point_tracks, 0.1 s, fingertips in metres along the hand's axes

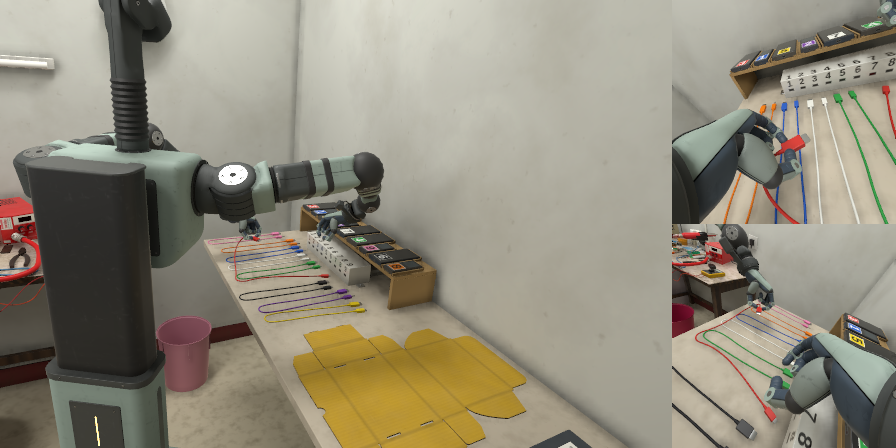R -48 47 1389, -51 86 4, -49 -33 81, 11, tips 14 23 90, 14 56 91, 5 37 62, -9 34 55. L -280 54 1505, 35 94 2, -56 23 -80, 5, tips 15 -27 90, 15 -51 92, 6 -38 53, -8 -36 47. Base. Camera 647, 8 -94 -33
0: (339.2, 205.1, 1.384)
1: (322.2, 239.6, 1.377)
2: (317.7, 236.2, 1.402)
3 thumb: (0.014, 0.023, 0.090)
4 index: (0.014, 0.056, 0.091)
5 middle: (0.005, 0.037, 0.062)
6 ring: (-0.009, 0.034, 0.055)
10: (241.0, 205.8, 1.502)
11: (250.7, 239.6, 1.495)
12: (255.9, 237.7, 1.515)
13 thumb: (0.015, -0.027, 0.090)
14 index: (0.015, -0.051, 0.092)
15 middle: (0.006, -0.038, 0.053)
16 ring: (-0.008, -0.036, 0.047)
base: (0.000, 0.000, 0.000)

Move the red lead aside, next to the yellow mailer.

0: (339.8, 206.9, 1.377)
1: (320.8, 240.5, 1.378)
2: (317.8, 236.9, 1.405)
3 thumb: (0.015, 0.023, 0.090)
5 middle: (0.005, 0.037, 0.063)
10: (241.0, 205.8, 1.502)
11: (251.2, 239.4, 1.497)
12: (255.3, 237.9, 1.513)
13 thumb: (0.016, -0.039, 0.084)
14 index: (0.018, -0.040, 0.085)
